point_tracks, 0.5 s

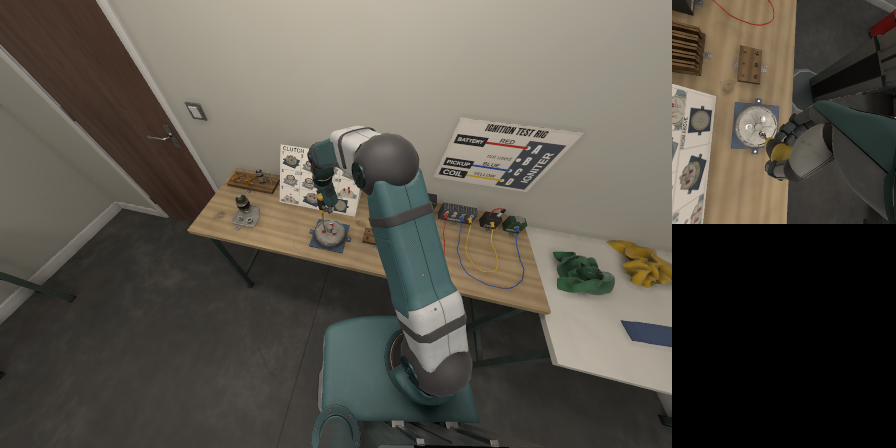R -52 -94 870, -37 9 93, 49 86 11, 34, tips 16 22 124, 24 68 125, 6 74 125. Base. Head 1 54. Camera 925, 0 -59 -81
0: (332.5, 192.0, 0.759)
1: (318.0, 192.8, 0.868)
2: (325.0, 205.0, 0.873)
3: (0.016, 0.022, 0.124)
4: (0.024, 0.068, 0.125)
5: (0.006, 0.074, 0.125)
base: (0.000, 0.000, 0.000)
head: (0.017, 0.943)

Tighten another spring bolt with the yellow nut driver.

0: (330.6, 193.2, 0.759)
1: (319.3, 194.3, 0.870)
2: (323.6, 203.4, 0.874)
3: (0.016, 0.033, 0.122)
4: (0.023, 0.061, 0.123)
5: (0.006, 0.065, 0.123)
head: (0.015, 0.941)
